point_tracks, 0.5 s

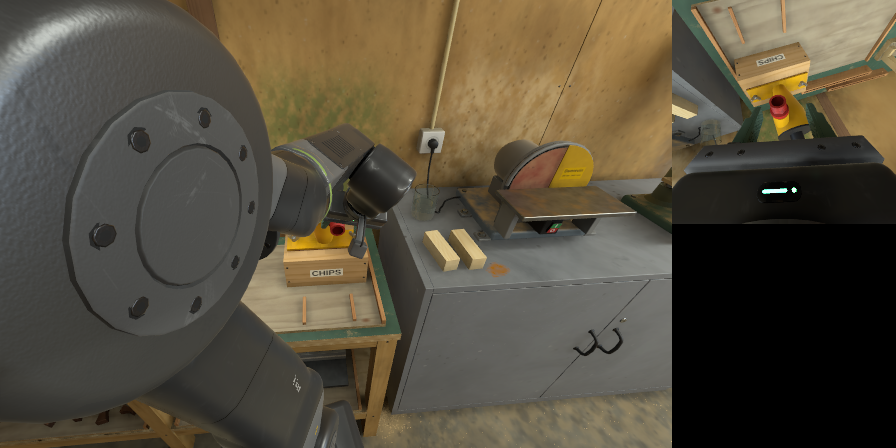R 12 3 633, -26 30 92, -96 -16 -22, 62. Base. Camera 729, 0 -80 -60
0: (358.8, 204.5, 0.523)
1: (358.5, 227.3, 0.642)
2: (321.8, 221.3, 0.625)
base: (0.000, 0.000, 0.000)

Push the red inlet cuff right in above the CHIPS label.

0: (357.4, 211.1, 0.571)
1: (357.3, 227.2, 0.693)
2: (323.4, 221.9, 0.675)
